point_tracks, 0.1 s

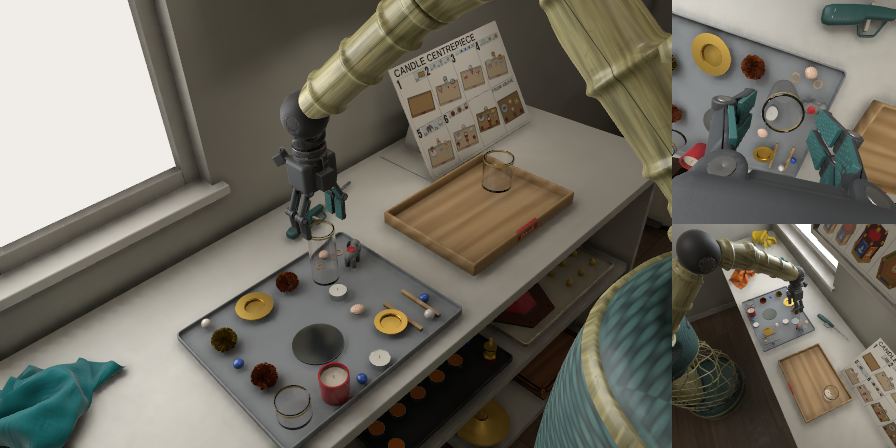R -34 -10 1195, 9 79 61, 74 -46 49, 77. Base. Camera 876, -8 -79 -61
0: (311.0, 166.8, 1.122)
1: (298.9, 229.4, 1.171)
2: (335.9, 207.4, 1.218)
base: (0.000, 0.000, 0.000)

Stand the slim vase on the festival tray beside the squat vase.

0: (312.9, 177.6, 1.137)
1: (300.9, 238.9, 1.186)
2: (337.4, 216.8, 1.233)
